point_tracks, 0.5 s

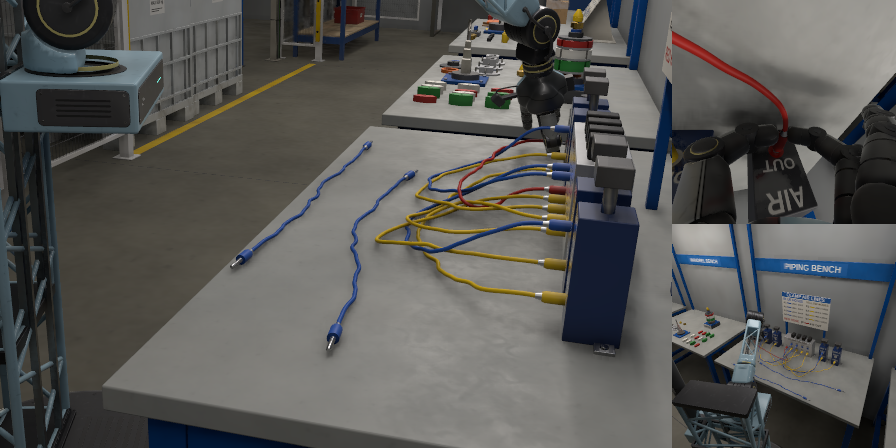R 455 -167 1798, 26 80 55, 2 -57 82, 8, tips 0 -18 156, 30 107 170, 0 13 159, -30 109 170. Base. Camera 1293, 4 -94 -33
0: (541.4, 94.8, 1.733)
1: (550.0, 147.6, 1.787)
2: (547.6, 141.2, 1.809)
3: (0.000, -0.018, 0.156)
4: (0.030, 0.107, 0.170)
5: (0.000, 0.013, 0.159)
6: (-0.030, 0.109, 0.170)
base: (0.000, 0.000, 0.000)

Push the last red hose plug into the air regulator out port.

0: (549.5, 94.5, 1.728)
1: (557.6, 146.5, 1.785)
2: (555.8, 141.8, 1.802)
3: (0.000, -0.003, 0.148)
4: (0.030, 0.095, 0.177)
5: (0.000, -0.011, 0.143)
6: (-0.030, 0.105, 0.171)
